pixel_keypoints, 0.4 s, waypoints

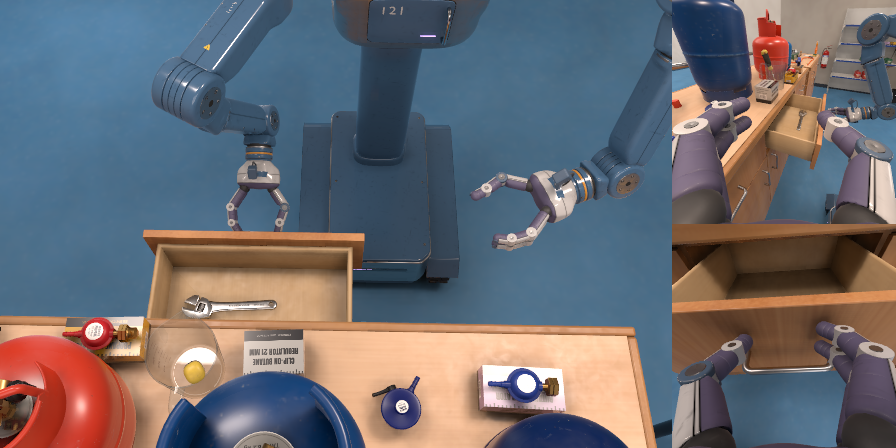R -171 10 1401, -2 100 -1, -100 -2 1, 70, tips 0 -44 146, 12 43 146, -12 42 147. L 266 -12 1110, -94 33 -3, -31 -85 43, 74, tips 0 46 145, 12 -45 147, -12 -45 147. Camera 1376, 0 -43 -90

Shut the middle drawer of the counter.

R422474475441560474396557475t500500500i500500501m500500500 L716455499640455501665528500t500500500i500500500m500499500
